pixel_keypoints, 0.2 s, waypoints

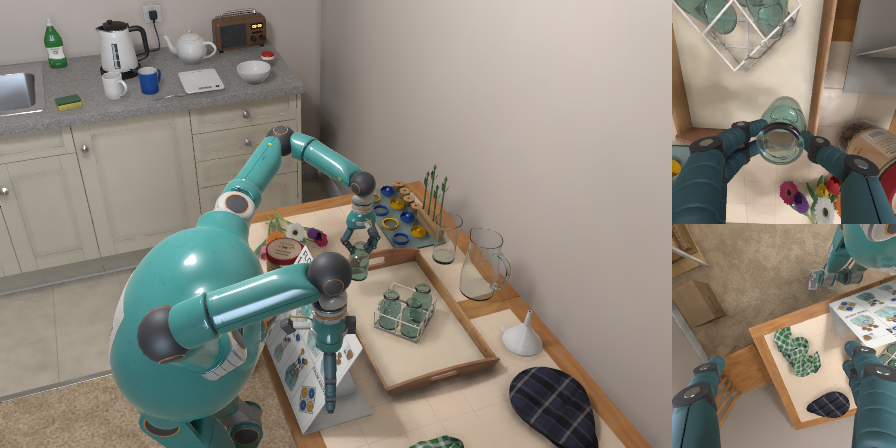R -15 269 1233, -2 80 59, -7 -59 80, 126, tips 0 -75 146, 12 74 147, -12 74 147. L 72 74 2051, -2 80 60, -94 19 -29, 31, tips 0 23 145, 12 -25 147, -12 -26 146. Base. Camera 1454, 2 -80 -59

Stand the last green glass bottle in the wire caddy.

R492649500493767500489675500 L535480482528531484538527482t500487496i500511497m500512497 B500500500
